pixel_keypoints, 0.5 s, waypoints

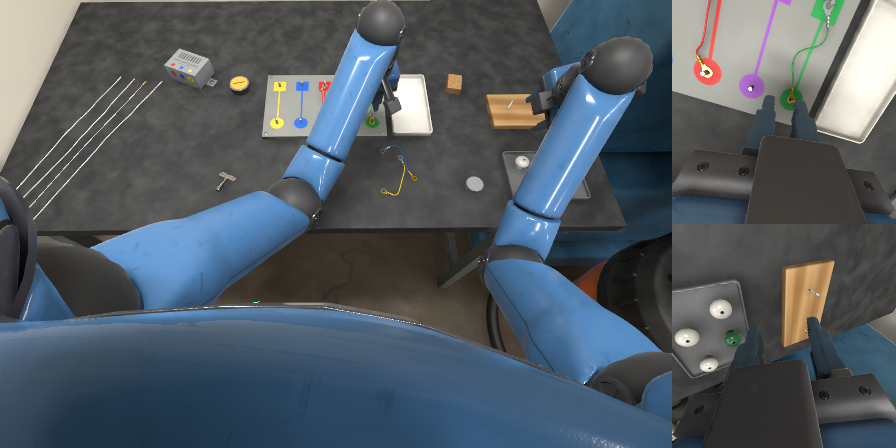R 410 -226 663, 15 -7 99, -20 -98 -4, 50. L 72 -270 739, 1 19 98, 98 -18 3, 22. Camera 642, 0 -40 -92

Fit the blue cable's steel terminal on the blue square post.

R737300500708357498701306501 L547300497556355488540342502
